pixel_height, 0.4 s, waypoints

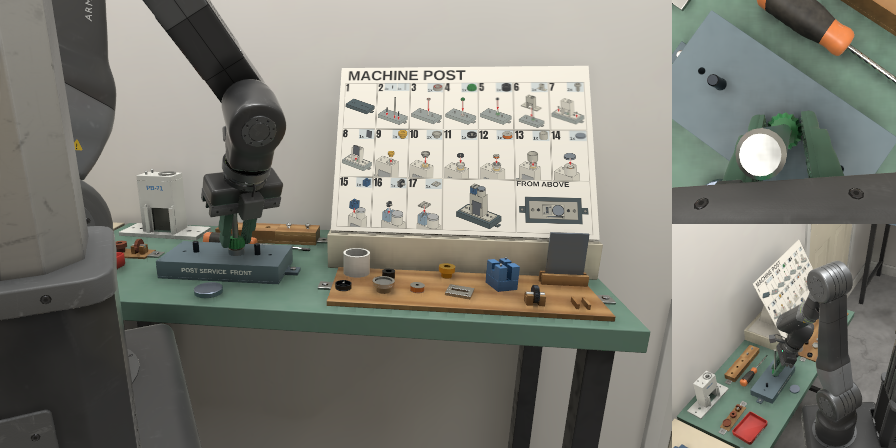R -166 244 753, -25 88 40, 85 0 53, 26. Camera 303, 0 28 96, 100 1 0

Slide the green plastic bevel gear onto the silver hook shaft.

R235238054500499500511
